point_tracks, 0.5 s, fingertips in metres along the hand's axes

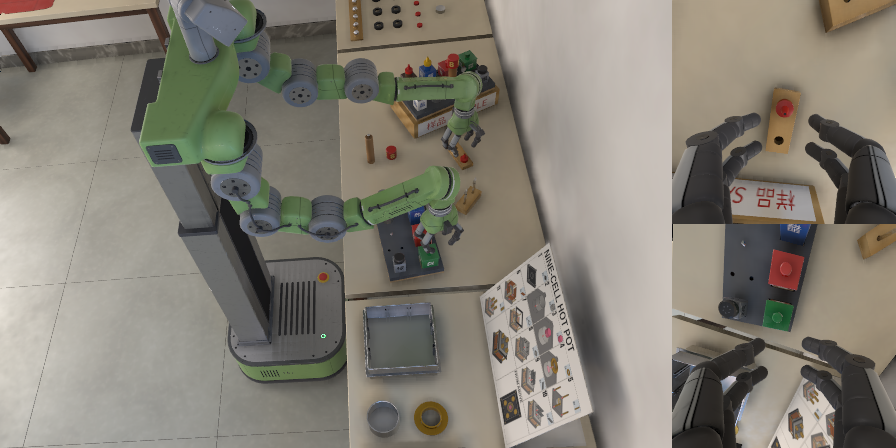R 278 44 1697, 11 56 82, 92 -38 13, 40, tips 19 -28 146, 18 28 147, -18 28 146, -18 -28 146. L 403 -252 2007, 11 57 82, -86 47 -21, 52, tips 19 34 146, 18 -34 146, -18 -34 147, -18 34 146. Base. Camera 1612, -11 -57 -82
0: (438.6, 213.8, 1.599)
1: (427.7, 243.5, 1.693)
2: (447.5, 235.1, 1.701)
3 thumb: (0.019, -0.028, 0.146)
4 index: (0.018, 0.028, 0.147)
5 middle: (-0.018, 0.028, 0.146)
6 ring: (-0.018, -0.028, 0.146)
10: (462.7, 118.0, 1.909)
11: (451.3, 149.3, 2.000)
12: (469.7, 139.3, 2.015)
13 thumb: (0.019, 0.034, 0.146)
14 index: (0.018, -0.034, 0.146)
15 middle: (-0.018, -0.034, 0.147)
16 ring: (-0.018, 0.034, 0.146)
base: (0.000, 0.000, 0.000)

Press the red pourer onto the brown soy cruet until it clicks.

0: (438.6, 213.8, 1.599)
1: (427.7, 243.6, 1.693)
2: (447.5, 235.2, 1.701)
3 thumb: (0.018, -0.028, 0.146)
5 middle: (-0.018, 0.028, 0.147)
10: (462.2, 124.6, 1.930)
11: (454.2, 153.5, 2.023)
12: (465.9, 147.1, 2.033)
13 thumb: (0.019, 0.022, 0.146)
14 index: (0.018, -0.021, 0.145)
15 middle: (-0.018, -0.020, 0.146)
16 ring: (-0.018, 0.021, 0.145)
